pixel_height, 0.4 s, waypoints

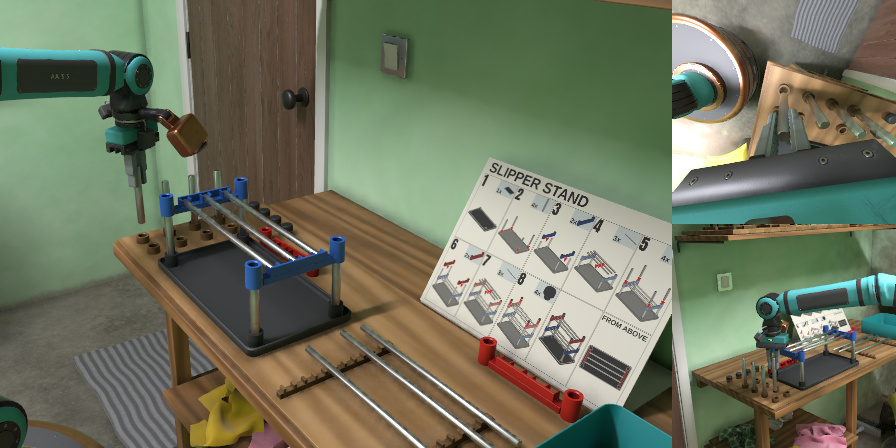R -407 516 1338, 0 100 0, 41 0 91, 15. Base. Camera 671, 1 41 91, 100 -2 0

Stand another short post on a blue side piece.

R149130285500500500485
